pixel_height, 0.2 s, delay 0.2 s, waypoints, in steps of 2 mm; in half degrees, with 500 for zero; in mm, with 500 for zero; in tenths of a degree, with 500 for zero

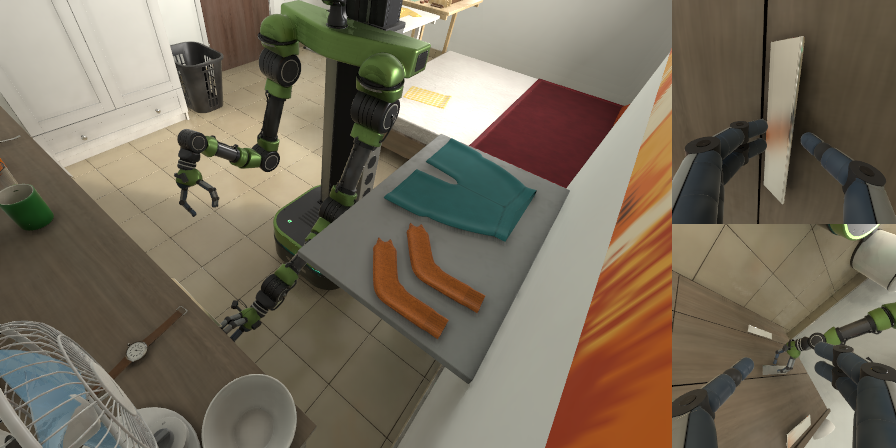R -419 854 849, 44 71 -55, 90 -35 27, 66, tips 0 -42 145, 12 41 147, -12 41 147. L -292 1001 427, -63 -21 -75, -13 98 -16, 36, tips 0 27 145, 12 -26 146, -12 -26 146. Base. Camera 1487, 5 73 68, 100 -7 0

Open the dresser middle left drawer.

R203207316500500500501t500500500i500499500m500499500 L216340245500500500501t500500500i500500500m500500500 B500500500
